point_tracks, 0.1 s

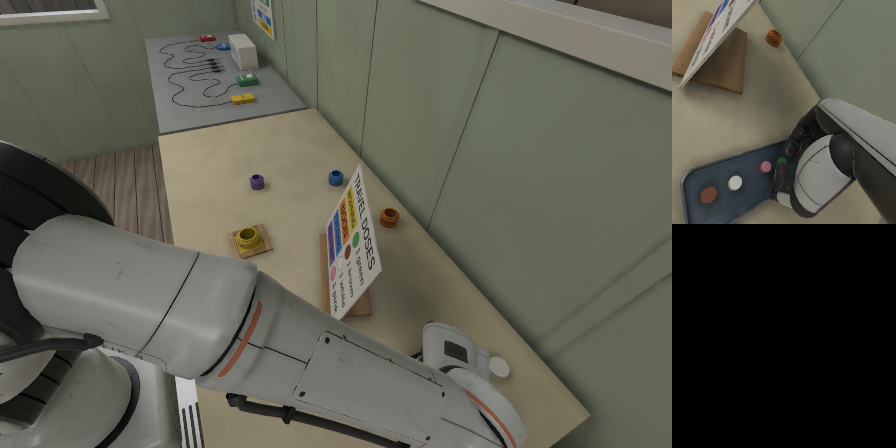R 164 291 590, -3 69 72, 41 -65 64, 1, tips 24 50 154, 26 82 156, 9 62 104, -14 57 92, -30 56 84. Base. Camera 625, 4 -69 -72
0: (436.7, 348.8, 0.504)
1: (418.5, 378.8, 0.583)
2: (421.1, 368.3, 0.597)
3: (0.024, 0.050, 0.154)
4: (0.026, 0.082, 0.156)
5: (0.009, 0.062, 0.104)
6: (-0.014, 0.057, 0.092)
7: (-0.030, 0.056, 0.084)
base: (0.000, 0.000, 0.000)

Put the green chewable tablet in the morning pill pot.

0: (436.7, 348.8, 0.504)
1: (418.7, 378.6, 0.584)
2: (421.1, 368.6, 0.597)
3: (0.025, 0.054, 0.153)
4: (0.027, 0.079, 0.155)
5: (0.009, 0.062, 0.099)
6: (-0.014, 0.057, 0.088)
7: (-0.029, 0.057, 0.079)
